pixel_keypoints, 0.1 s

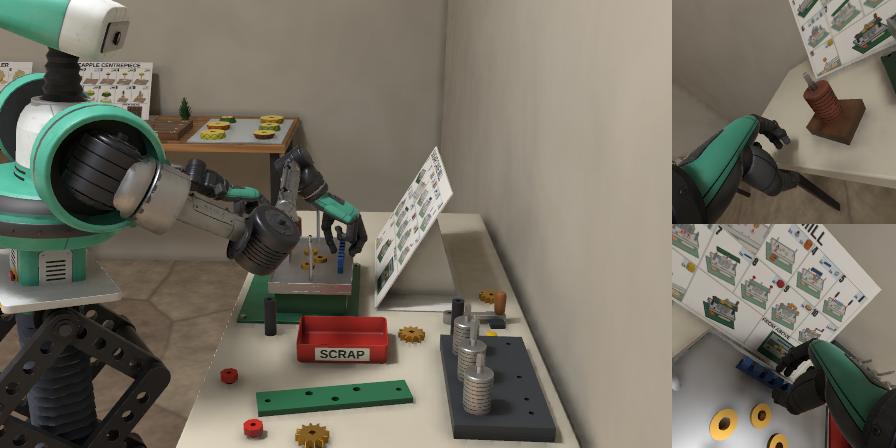R 14 53 1633, -1 94 34, 100 3 -5, 25, tips 15 29 124, 24 67 126, 6 70 127, -10 40 65, -22 40 59. L -208 4 1956, 26 86 44, -82 44 -37, 43, tips 15 -17 125, 24 -76 125, 7 -76 125, -10 -40 66, -21 -39 60. Base. Camera 692, 0 -95 -33

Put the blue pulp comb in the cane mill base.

R506436494496514494513515495t500501499i500497499m500496499r500500500l500500500 L407441500410510499432492501t500500500r500500500l500500500 B500500500
